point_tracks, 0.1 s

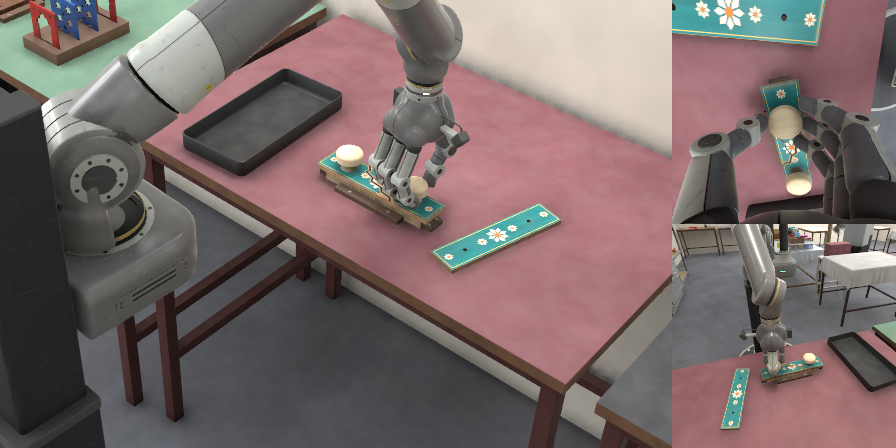R 132 -70 1871, -3 78 63, -81 35 -47, 43, tips 0 -32 176, 30 27 177, 0 34 179, -30 26 177. Base. Camera 1988, 3 -78 -63
0: (419.7, 121.3, 1.796)
1: (428.5, 175.1, 1.886)
2: (399.2, 187.5, 1.856)
3: (0.000, -0.032, 0.176)
4: (0.030, 0.027, 0.177)
5: (0.000, 0.034, 0.179)
6: (-0.030, 0.026, 0.177)
base: (0.000, 0.000, 0.000)

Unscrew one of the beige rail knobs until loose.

0: (419.2, 121.9, 1.795)
1: (428.8, 175.9, 1.885)
2: (398.0, 188.0, 1.856)
3: (0.000, -0.034, 0.176)
4: (0.030, 0.026, 0.177)
5: (0.000, 0.035, 0.179)
6: (-0.030, 0.027, 0.177)
